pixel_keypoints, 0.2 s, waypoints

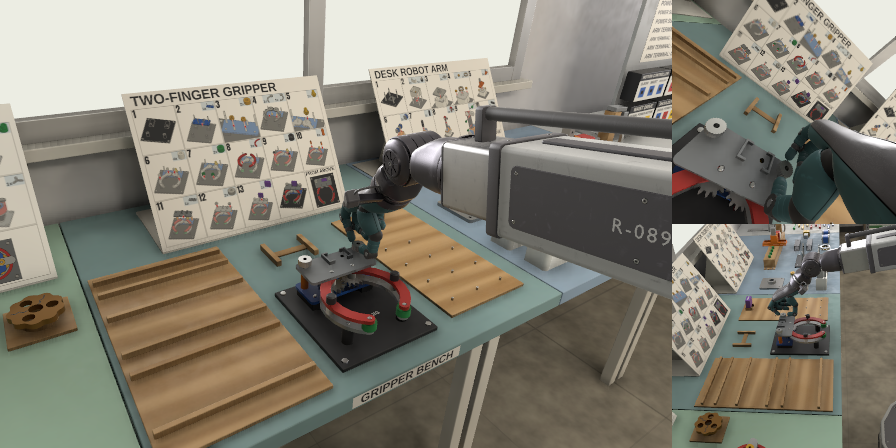R 38 42 856, -4 88 47, -43 -44 79, 11, tips 18 27 104, 18 69 105, 6 36 86, -8 31 78, -18 32 70. Base. Camera 510, 5 -88 -48

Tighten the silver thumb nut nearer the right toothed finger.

R527438502529539507515529498t500500500i500500500m500500500r500500500l500500500 B500500500
